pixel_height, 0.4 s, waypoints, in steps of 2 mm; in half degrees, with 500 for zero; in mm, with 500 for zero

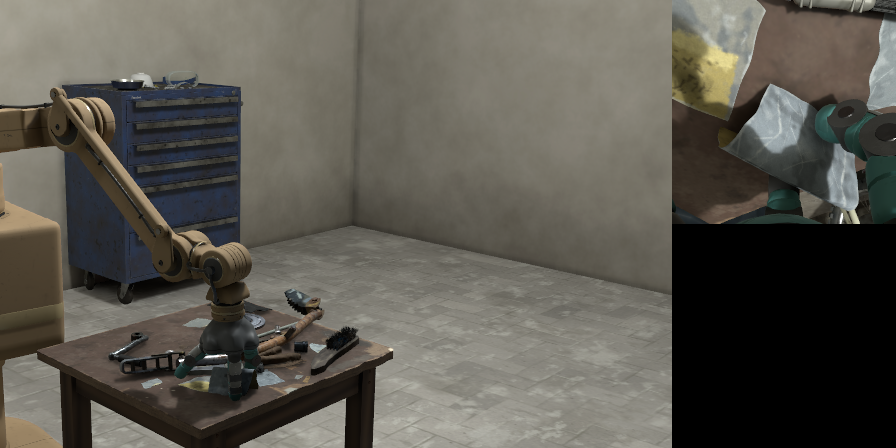R -174 637 1520, 5 100 -1, 97 -5 -22, 89, tips 0 -98 107, 29 17 120, -30 17 127. Camera 1262, 1 22 98, 100 -3 0

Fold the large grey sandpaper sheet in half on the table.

R230377314500500500507t500500500i500500500m488507501
